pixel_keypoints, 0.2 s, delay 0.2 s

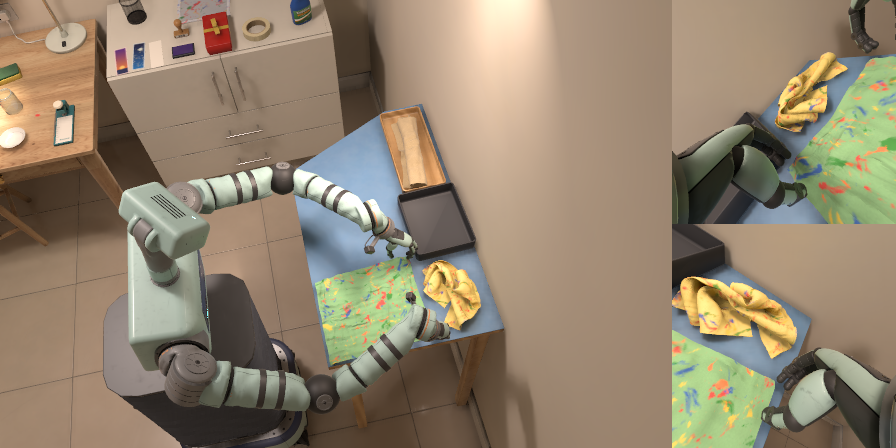R 248 294 1648, -26 34 90, 97 10 24, 34, tips 13 16 104, 18 63 105, 3 63 105. L 185 91 1771, 1 59 80, -100 2 0, 35, tips 13 -16 104, 18 -63 105, 3 -63 105. Base. Camera 1616, -9 -52 -85

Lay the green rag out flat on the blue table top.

R601639476573655477596656478t500497500i500502500m500502500 L559501479545537480567537481t500503500i500498500m500498500 B500500500
